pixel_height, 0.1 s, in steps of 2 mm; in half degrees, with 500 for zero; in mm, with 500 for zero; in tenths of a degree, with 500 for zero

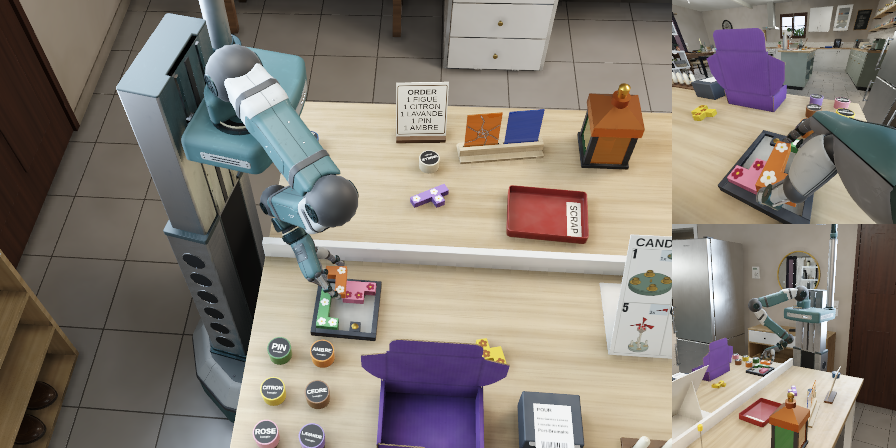R -78 1494 920, 64 76 -6, -9 0 -100, 49, tips 15 3 124, 15 90 126, 7 45 63. Base. Camera 2373, -5 81 59, 100 6 0

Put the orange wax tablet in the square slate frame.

R333285431500506501485t500512500i501487500m500500500 B500500500
